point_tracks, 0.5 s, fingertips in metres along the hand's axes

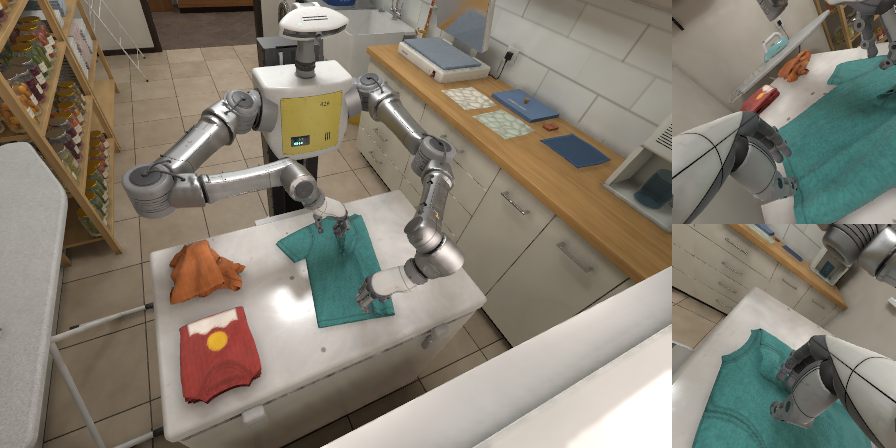R -23 15 996, -15 67 73, 97 -4 24, 30, tips 15 28 134, 25 74 135, 6 74 135, -11 75 131. L 102 201 850, -14 67 73, 97 -6 24, 30, tips 15 -28 134, 24 -74 135, 7 -74 135, -11 -74 131. Base. Camera 829, 9 -66 -74
0: (333.1, 200.1, 0.908)
1: (319.7, 228.1, 0.990)
2: (335.3, 227.4, 1.002)
3 thumb: (0.015, 0.028, 0.134)
4 index: (0.025, 0.074, 0.135)
5 middle: (0.006, 0.074, 0.135)
6 ring: (-0.011, 0.075, 0.131)
10: (384.7, 273.4, 0.763)
11: (382.1, 297.2, 0.856)
12: (364.4, 299.3, 0.844)
13 thumb: (0.015, -0.028, 0.134)
14 index: (0.024, -0.074, 0.135)
15 middle: (0.007, -0.074, 0.135)
16 ring: (-0.011, -0.074, 0.131)
base: (0.000, 0.000, 0.000)

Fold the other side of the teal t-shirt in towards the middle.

0: (313.1, 200.0, 0.882)
1: (302.5, 228.7, 0.966)
2: (318.7, 227.5, 0.976)
3 thumb: (0.014, 0.028, 0.134)
10: (383.1, 252.1, 0.788)
11: (382.6, 277.2, 0.882)
12: (365.2, 279.2, 0.872)
13 thumb: (0.015, -0.027, 0.134)
14 index: (0.025, -0.075, 0.136)
